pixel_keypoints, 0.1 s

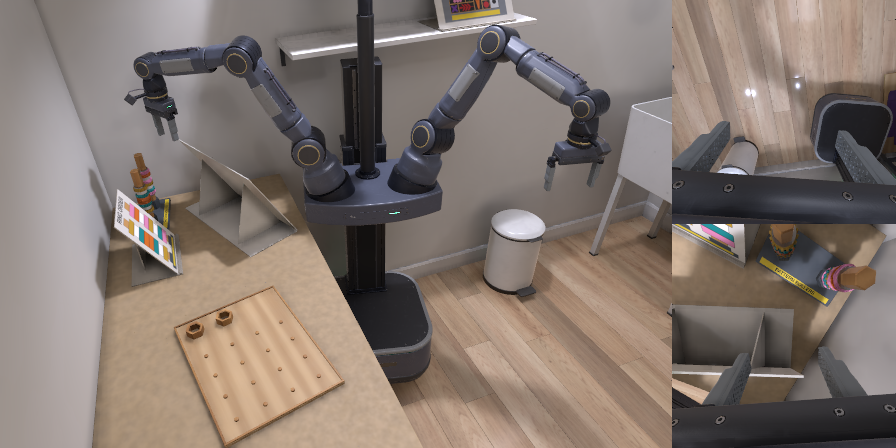R -554 -296 1568, 5 82 57, -77 -33 54, 70. L 637 -110 1299, 5 82 57, -100 9 -4, 110. Base. Camera 1730, -5 -82 -57

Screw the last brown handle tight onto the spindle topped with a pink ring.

done
